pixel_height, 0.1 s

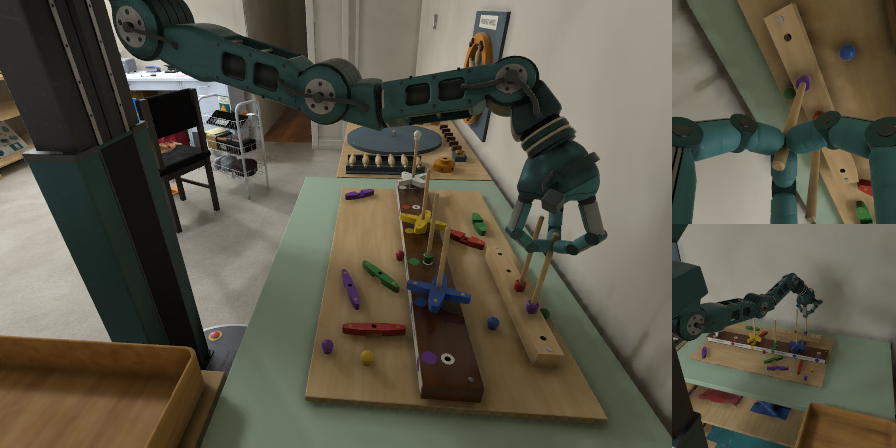R 314 310 441, 19 98 -9, -48 17 86, 4, tips 0 -9 136, 10 6 136, -9 5 136. Base. Camera 476, -1 51 86, 100 1 0

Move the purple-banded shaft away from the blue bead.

R555242179500500500496t500511492i483490486m516491486 B500500500
